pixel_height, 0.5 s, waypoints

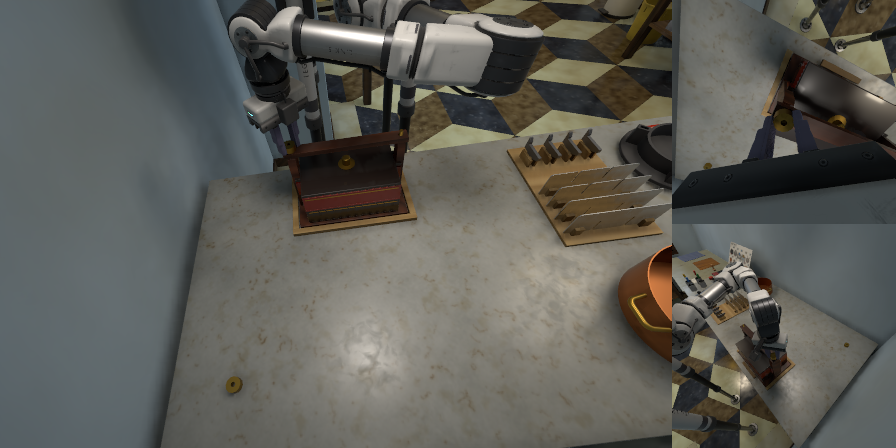R -141 424 498, 0 100 0, 73 0 68, 25. Base. Camera 623, -8 83 56, 100 9 0

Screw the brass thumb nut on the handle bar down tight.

R287143200500636500475 B500500500
